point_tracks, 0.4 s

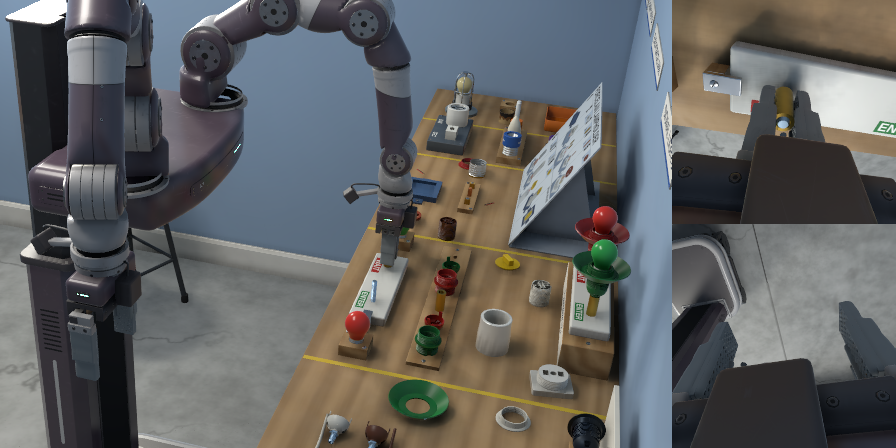R -297 158 1207, -6 88 47, -25 45 -86, 94. L 108 64 1895, -6 88 48, -25 45 -86, 17. Base. Camera 1792, 5 -88 -47
0: (100.2, 265.6, 1.150)
1: (125.6, 321.3, 1.256)
2: (84.8, 370.5, 1.158)
10: (393.0, 202.4, 1.837)
11: (386.0, 259.1, 1.879)
12: (389.7, 250.3, 1.911)
base: (0.000, 0.000, 0.000)

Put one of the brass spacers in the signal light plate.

0: (99.3, 265.3, 1.151)
1: (124.9, 321.1, 1.256)
2: (84.0, 370.3, 1.158)
10: (392.3, 203.1, 1.838)
11: (385.7, 259.1, 1.882)
12: (388.9, 251.7, 1.909)
